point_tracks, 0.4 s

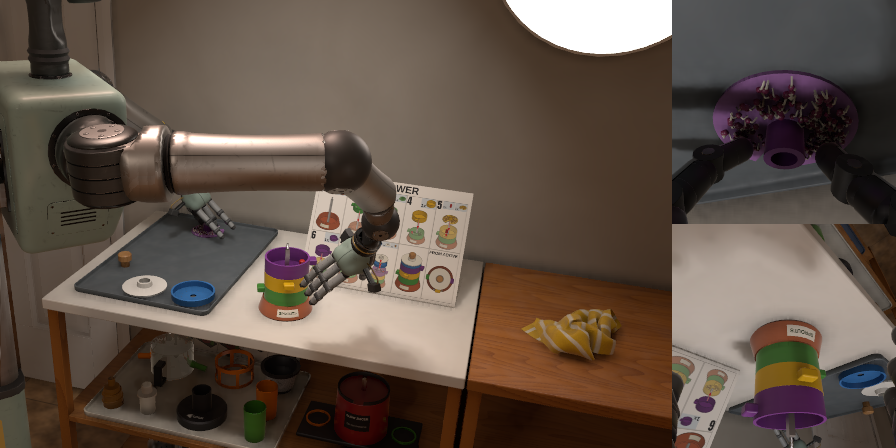R 3 130 1645, -37 58 73, -80 19 -56, 126, tips 0 -75 145, 23 74 147, 0 74 147, -23 74 147. L -390 -3 2242, 24 73 65, -72 -32 62, 39, tips 0 29 145, 23 -103 129, 0 -27 147, -23 -103 129. Base. Camera 937, 6 -92 -39
0: (357.4, 252.0, 1.558)
1: (362.1, 274.1, 1.686)
2: (309.2, 289.8, 1.604)
3: (0.000, -0.075, 0.145)
4: (0.023, 0.074, 0.147)
5: (0.000, 0.074, 0.147)
6: (-0.023, 0.074, 0.147)
10: (191.7, 192.3, 2.164)
11: (200.0, 219.1, 2.260)
12: (212.0, 225.2, 2.224)
13: (0.000, 0.029, 0.145)
14: (0.023, -0.103, 0.129)
15: (0.000, -0.027, 0.147)
16: (-0.023, -0.103, 0.129)
base: (0.000, 0.000, 0.000)

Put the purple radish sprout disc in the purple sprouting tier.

0: (357.4, 252.1, 1.558)
1: (362.1, 274.2, 1.687)
2: (309.2, 289.9, 1.605)
10: (192.4, 191.9, 2.164)
11: (200.7, 218.7, 2.260)
12: (212.8, 224.9, 2.223)
13: (0.000, 0.030, 0.145)
14: (0.023, -0.104, 0.129)
15: (0.000, -0.028, 0.147)
16: (-0.023, -0.102, 0.129)
